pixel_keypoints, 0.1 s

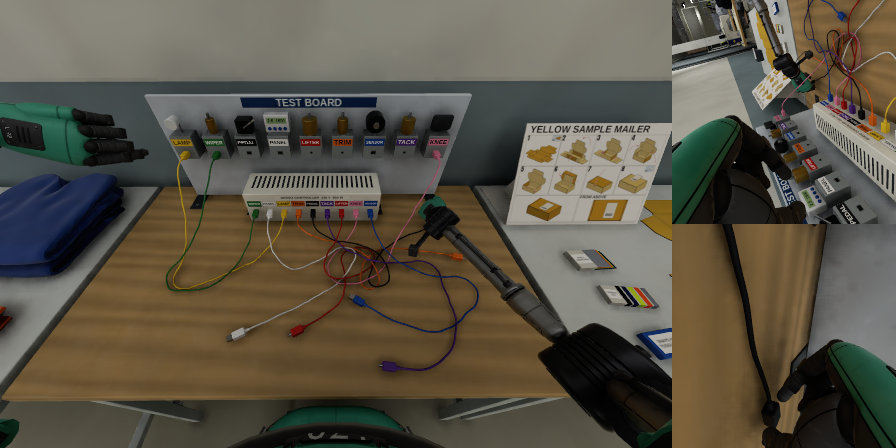R 333 -10 759, 72 23 65, -42 -60 68, 15, tips 15 26 124, 15 68 126, 6 44 74, -10 40 66, -22 39 59. L -358 -129 419, 27 -26 93, -94 -29 19, 12, tips 16 -28 124, 15 -65 126, 6 -43 74, -10 -40 66, -21 -39 59. Base. Head 0 43. Camera 565, 0 -69 -73

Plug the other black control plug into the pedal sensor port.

R585481506608502501599489509t500499501i500500500r500500500l500500500 L197385500287384501303391498t500501500i501500500m500500500r500499499l499500500 B500500500
